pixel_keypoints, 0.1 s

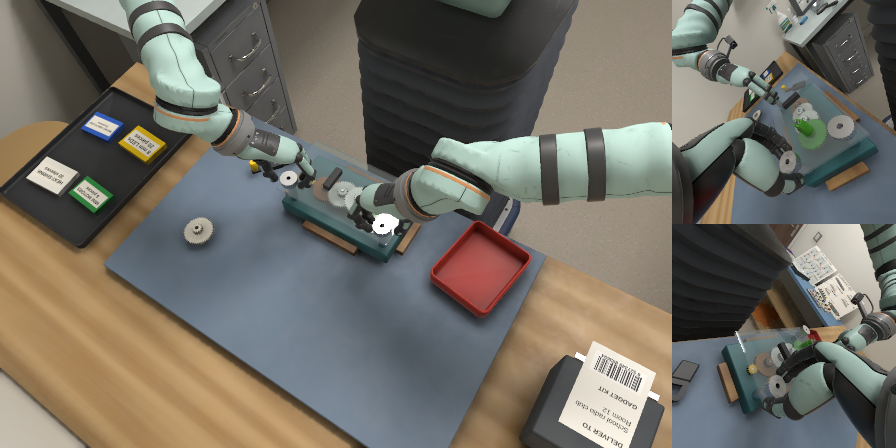R -74 -72 787, 9 48 87, 99 8 -14, 32, tips 13 17 104, 18 61 106, 3 62 106. L 68 2 732, 11 51 85, 92 27 -28, 30, tips 12 -18 104, 18 -60 106, 3 -60 105. Base. Camera 1558, -10 -49 -86

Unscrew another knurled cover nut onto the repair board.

R435353502437419508465441493t500500500i500500500m500499499 L543428496559517492532483505t500501500m500499500 B500500500
